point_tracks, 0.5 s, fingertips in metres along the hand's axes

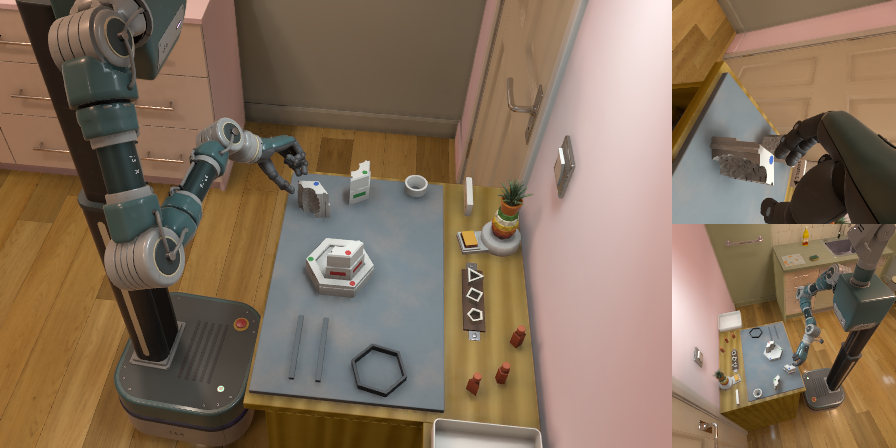R -89 -98 1482, 56 69 46, 34 -70 63, 42, tips 15 18 124, 23 75 125, 6 75 125, -10 40 66, -21 39 60. Base. Camera 1178, 2 -66 -75
0: (259.9, 136.7, 1.427)
1: (288.4, 187.5, 1.463)
2: (299.2, 168.7, 1.502)
3 thumb: (0.015, 0.018, 0.124)
4 index: (0.023, 0.075, 0.125)
5 middle: (0.006, 0.075, 0.125)
6 ring: (-0.010, 0.040, 0.066)
7 little: (-0.021, 0.039, 0.060)
base: (0.000, 0.000, 0.000)

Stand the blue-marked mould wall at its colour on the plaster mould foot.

0: (247.3, 146.2, 1.452)
1: (286.1, 186.7, 1.499)
2: (287.9, 167.0, 1.539)
4 index: (0.023, 0.074, 0.125)
7 little: (-0.021, 0.039, 0.059)
